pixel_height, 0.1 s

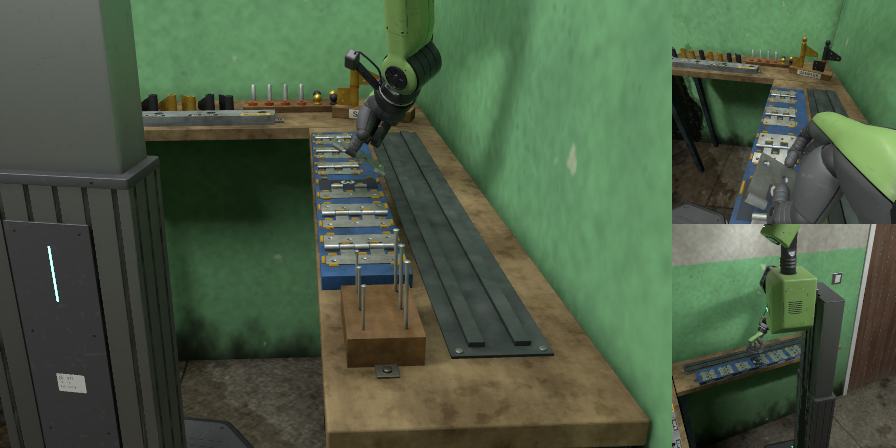R 24 329 1148, -46 88 7, 17 1 99, 12, tips 17 28 107, 18 65 108, 6 45 65, -10 42 58. Base. Camera 406, 0 37 93, 100 0 0

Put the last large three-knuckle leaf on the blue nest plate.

R347157066498498490488t500502498i501495498m500499500r500500500 B500500500
